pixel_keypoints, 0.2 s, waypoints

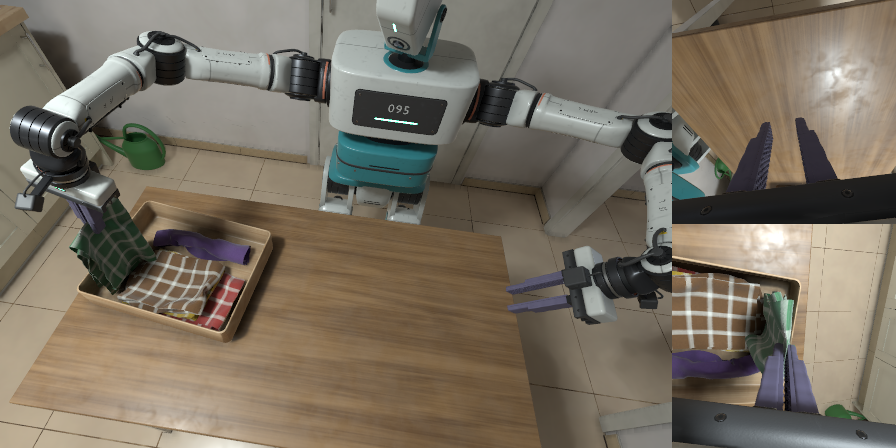R -495 2 699, -30 52 80, -92 -37 -10, 3. L 381 160 723, -53 36 77, -17 84 -51, 31. Base. Camera 800, 6 -59 -80

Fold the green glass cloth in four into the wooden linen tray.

R249453505270506504261501504 L737592500678627500676594500 B500500500
